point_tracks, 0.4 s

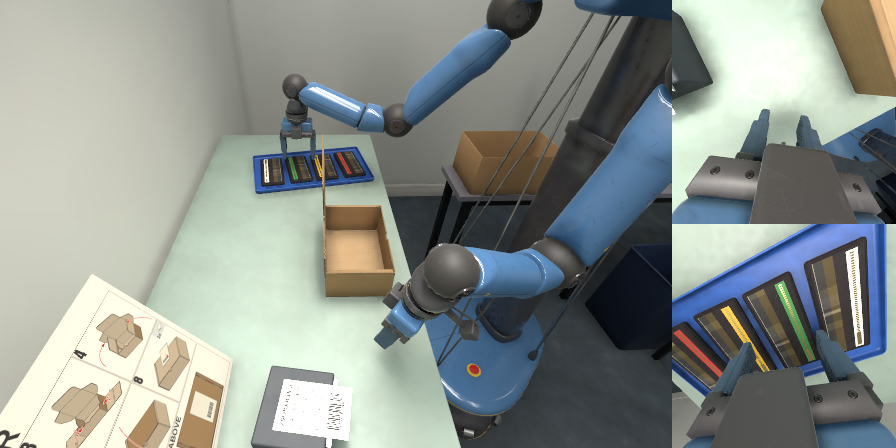R -126 -237 1136, -2 76 65, -100 -1 -1, 85. L 101 203 630, -27 62 74, 61 -49 62, 39. Base. Camera 635, 2 -76 -65
0: (296.1, 119.6, 1.057)
1: (313.5, 153.7, 1.137)
2: (282.7, 153.2, 1.135)
10: (416.9, 302.3, 0.541)
11: (396.2, 319.7, 0.648)
12: (380.3, 341.4, 0.611)
base: (0.000, 0.000, 0.000)

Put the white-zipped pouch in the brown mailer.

0: (296.2, 122.6, 1.064)
1: (313.5, 156.3, 1.143)
2: (282.9, 155.8, 1.142)
10: (415.9, 305.7, 0.547)
11: (395.5, 322.3, 0.654)
12: (379.7, 344.0, 0.617)
